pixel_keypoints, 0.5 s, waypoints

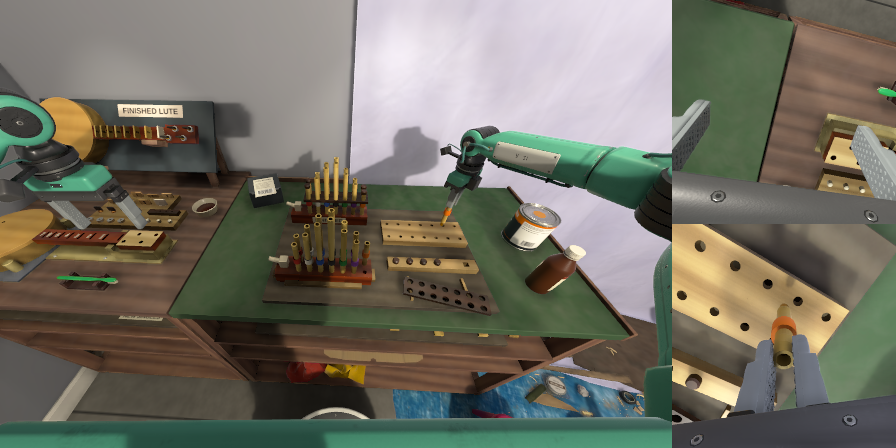R 384 -72 750, 0 71 70, 80 -42 43, 14. L -469 -4 471, 0 72 70, -100 0 0, 110. Base. Camera 1527, 0 -72 -70

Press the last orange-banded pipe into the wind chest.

R594440334579494357584489351 L227420500244496500307495501 B500500500
